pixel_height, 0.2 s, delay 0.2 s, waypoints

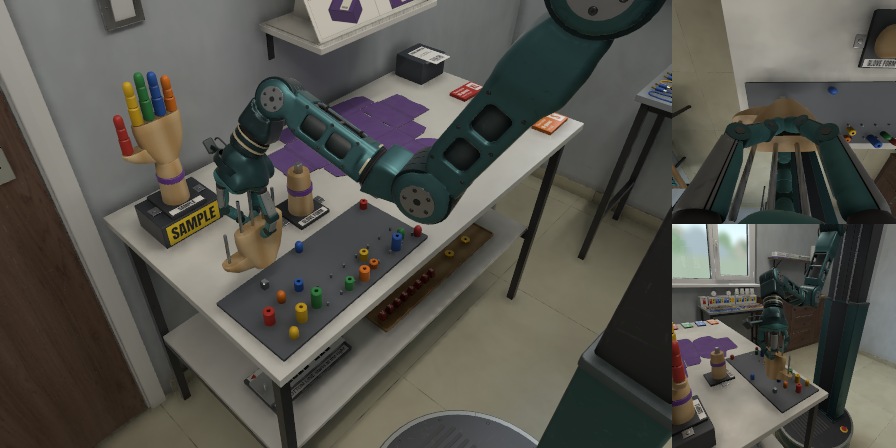R -156 623 718, -1 100 0, 96 1 29, 15, tips 0 -6 151, 6 3 151, -31 18 152. Base. Camera 790, 0 66 75, 100 1 0

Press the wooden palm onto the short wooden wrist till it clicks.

R260142279500500500498t500522484i471483474m533481482 B500500500
